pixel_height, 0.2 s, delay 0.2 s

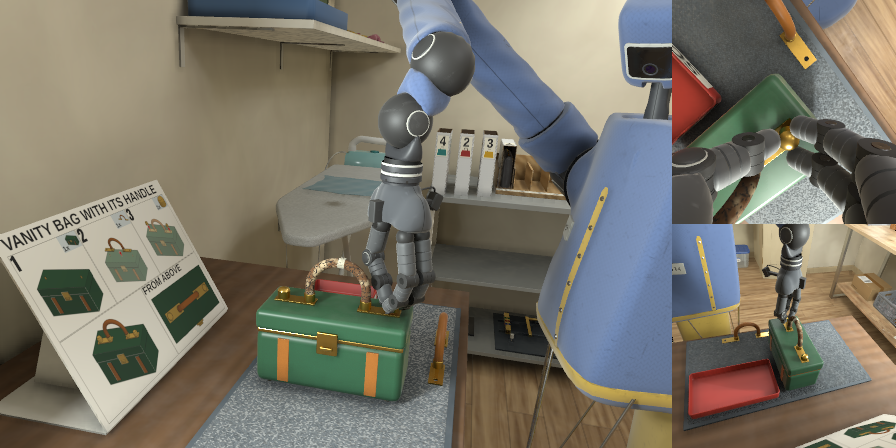R 101 331 788, 0 100 -1, 54 -1 -84, 6, tips 0 -15 176, 15 15 178, -15 13 177. Camera 496, 1 27 96, 100 -5 0

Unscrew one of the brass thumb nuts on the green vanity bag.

R391295164500492500507t500495500i500504500m500504500
